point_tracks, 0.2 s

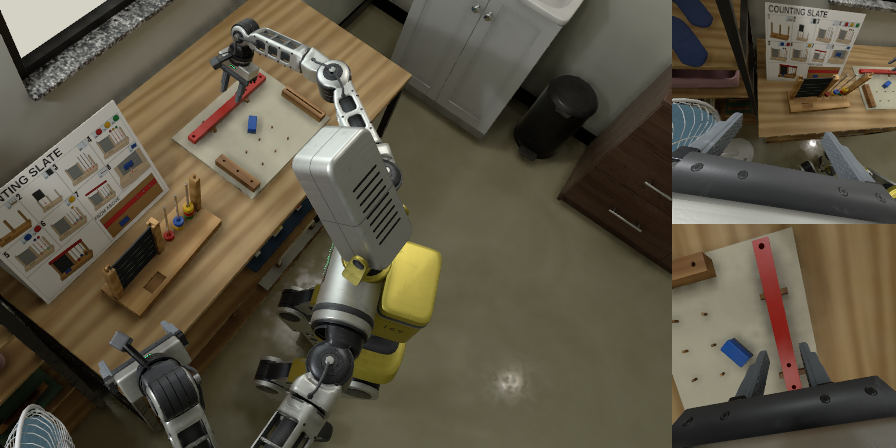R -304 -380 1660, -32 59 74, -80 -59 12, 42. L -351 217 1007, -54 -14 83, 76 -51 41, 110. Base. Camera 2232, 18 -44 -88
0: (238.1, 58.8, 1.571)
1: (238.5, 98.0, 1.656)
2: (221.8, 85.9, 1.664)
10: (154.9, 370.6, 0.908)
11: (168.0, 325.0, 1.034)
12: (101.4, 369.0, 0.980)
base: (0.000, 0.000, 0.000)

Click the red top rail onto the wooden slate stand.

0: (236.9, 66.1, 1.590)
1: (237.3, 104.5, 1.676)
2: (220.8, 92.5, 1.683)
